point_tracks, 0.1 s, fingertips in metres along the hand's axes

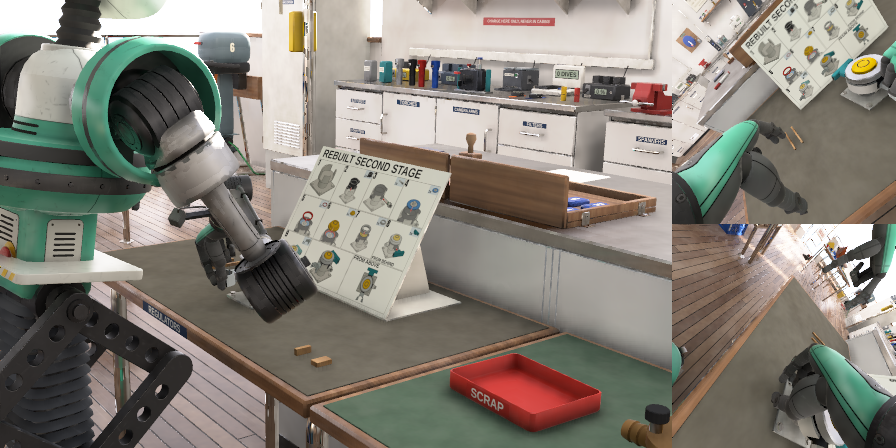R -226 109 1672, 14 94 30, -54 -18 82, 7, tips 16 32 124, 16 63 125, 6 44 74, -10 40 66, -21 39 60. L -372 -46 1856, -1 97 23, -89 9 -44, 92, tips 15 7 124, 24 -101 125, 6 -100 125, -10 -40 66, -21 -39 60. Base. Camera 545, 1 -97 -23
0: (205.2, 220.8, 1.636)
1: (219.9, 281.5, 1.662)
2: (214.0, 278.3, 1.683)
3 thumb: (0.016, 0.032, 0.124)
4 index: (0.016, 0.063, 0.125)
5 middle: (0.006, 0.044, 0.074)
6 ring: (-0.010, 0.040, 0.066)
7 little: (-0.021, 0.039, 0.060)
10: (158.1, 145.4, 1.827)
11: (133.7, 203.7, 1.831)
12: (185.5, 199.3, 1.881)
13 thumb: (0.015, 0.007, 0.124)
14 index: (0.024, -0.101, 0.125)
15 middle: (0.006, -0.100, 0.125)
16 ring: (-0.010, -0.040, 0.066)
17 little: (-0.021, -0.039, 0.060)
base: (0.000, 0.000, 0.000)

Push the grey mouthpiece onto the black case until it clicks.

0: (208.8, 220.1, 1.641)
1: (223.6, 280.7, 1.666)
2: (217.7, 277.4, 1.688)
3 thumb: (0.015, 0.031, 0.124)
4 index: (0.015, 0.062, 0.125)
10: (158.5, 145.5, 1.828)
11: (133.9, 203.8, 1.831)
12: (186.0, 199.4, 1.881)
15 middle: (0.007, -0.100, 0.125)
